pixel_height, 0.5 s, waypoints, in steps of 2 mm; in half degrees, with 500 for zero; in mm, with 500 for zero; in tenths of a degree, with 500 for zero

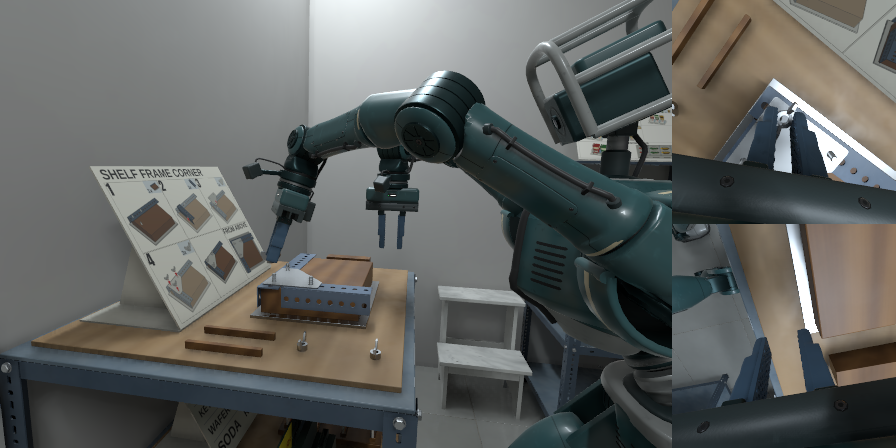R 124 165 849, 0 100 0, -98 0 19, 27. L -113 162 703, -30 95 -10, -23 3 97, 14. Base. Camera 1133, 0 15 99, 100 -2 0

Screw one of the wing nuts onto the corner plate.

L278255484502473504494 B500500500
